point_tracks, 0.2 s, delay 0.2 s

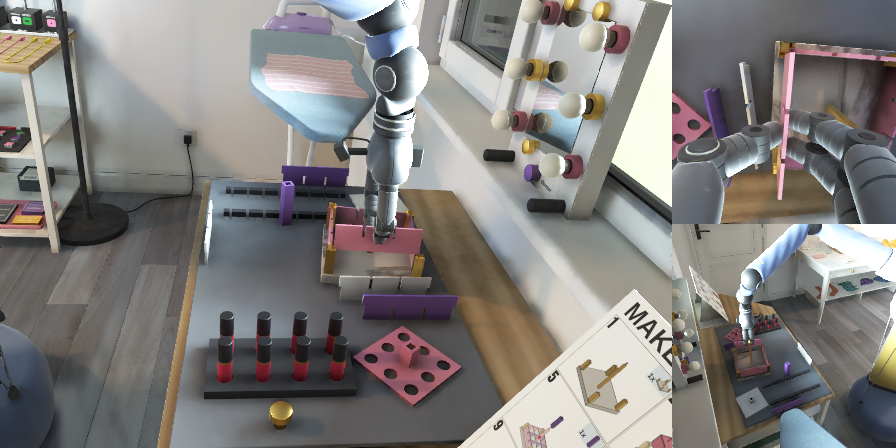R 73 8 916, -6 83 56, 0 -56 83, 0, tips 0 -11 176, 15 10 178, -15 10 178. Base. Camera 1337, 11 -86 -50
0: (387.2, 163.6, 0.849)
1: (379.2, 231.2, 0.907)
2: (378.4, 224.4, 0.924)
3: (0.000, -0.011, 0.176)
4: (0.015, 0.010, 0.178)
5: (-0.015, 0.010, 0.178)
base: (0.000, 0.000, 0.000)

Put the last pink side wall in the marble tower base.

0: (388.5, 166.9, 0.851)
1: (378.3, 233.9, 0.910)
2: (377.5, 227.0, 0.926)
3: (0.000, 0.005, 0.168)
4: (0.015, -0.001, 0.172)
5: (-0.015, -0.003, 0.172)
